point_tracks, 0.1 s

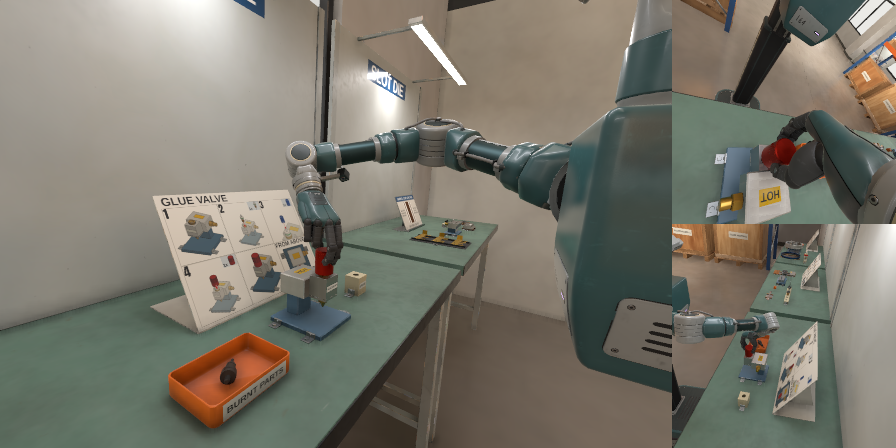R -25 68 641, -5 98 19, 47 19 -86, 31, tips 15 24 124, 24 70 125, 7 70 124, -10 43 56, -22 42 51. Base. Camera 339, 5 -98 -18
0: (325.6, 198.6, 0.619)
1: (318.2, 251.7, 0.663)
2: (328.7, 258.4, 0.619)
3: (0.015, 0.024, 0.124)
4: (0.024, 0.070, 0.125)
5: (0.007, 0.070, 0.124)
6: (-0.010, 0.043, 0.056)
7: (-0.022, 0.042, 0.051)
base: (0.000, 0.000, 0.000)

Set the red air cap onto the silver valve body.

0: (326.4, 199.8, 0.621)
1: (324.7, 253.6, 0.660)
2: (323.2, 258.5, 0.624)
3: (0.017, 0.059, 0.111)
4: (0.021, 0.051, 0.120)
5: (0.006, 0.054, 0.119)
6: (-0.010, 0.044, 0.055)
